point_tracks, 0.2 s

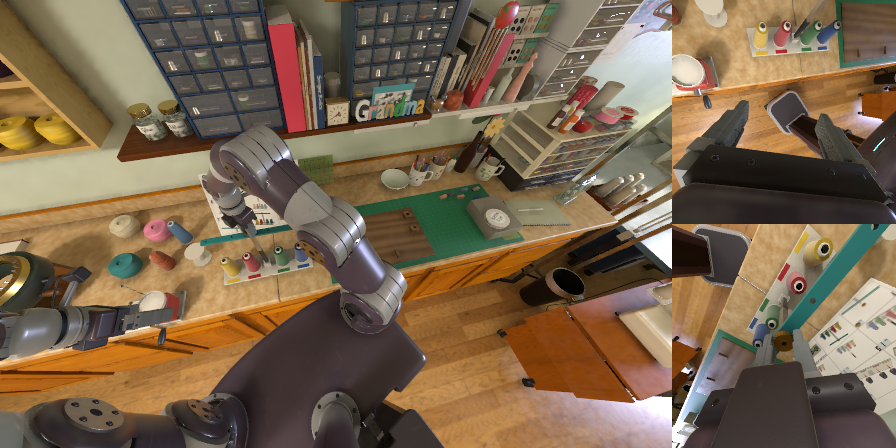R -295 20 756, 0 56 83, -85 -43 30, 27. L -433 205 518, 25 21 95, 97 -2 -25, 94. Base. Head -38 56. Camera 930, 0 -56 -83
0: (234.1, 207.0, 0.656)
1: (252.5, 232.2, 0.749)
2: (242.4, 226.0, 0.763)
10: (78.2, 323.1, 0.404)
11: (166.7, 313.8, 0.503)
12: (129.1, 310.0, 0.532)
base: (0.000, 0.000, 0.000)
head: (-0.667, 0.978)

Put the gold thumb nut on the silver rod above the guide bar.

0: (234.0, 206.8, 0.656)
1: (249.6, 230.3, 0.752)
2: (245.1, 227.7, 0.758)
10: (78.3, 323.0, 0.404)
11: (166.7, 313.8, 0.504)
12: (129.1, 309.9, 0.532)
